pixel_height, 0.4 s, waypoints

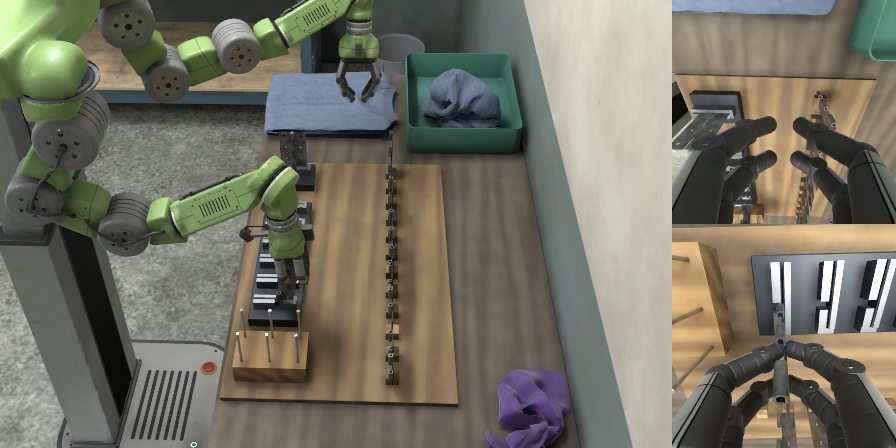R -99 1242 1196, 12 99 1, 4 -2 100, 0, tips 18 -5 146, 18 7 146, -18 5 145, -18 -5 145. L 35 1150 1707, -1 97 -25, 100 0 -4, 14, tips 18 15 146, 18 -15 146, -18 -14 146, -18 14 146. Base. Camera 1369, -1 68 74, 100 2 0

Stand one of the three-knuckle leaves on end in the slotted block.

R290279116500500487500t500516492i500476486m500479488r500521489 L357093219500500500501i500500500m500500500r500500500 B500500500
